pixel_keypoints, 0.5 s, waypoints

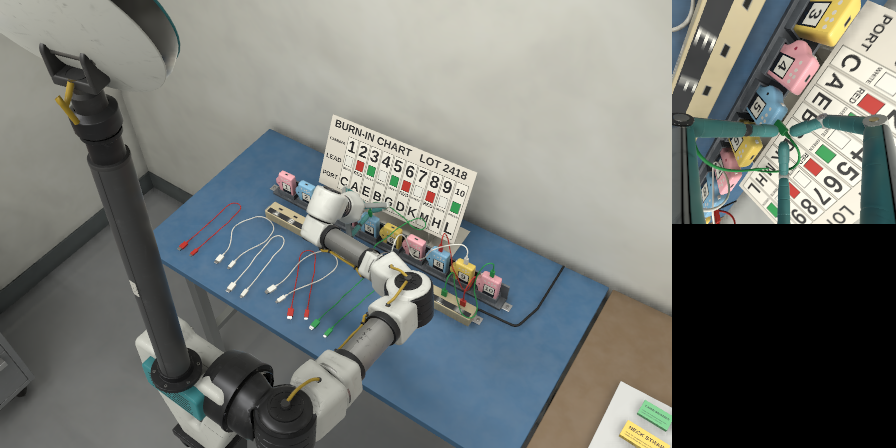R 103 -34 1903, 44 6 90, 34 -93 -11, 17, tips 0 -15 168, 13 8 167, -13 7 167. Base. Camera 2300, -4 -66 -75

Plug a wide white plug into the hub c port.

R505475464518498466525475468i499500500m500500500 B500500500
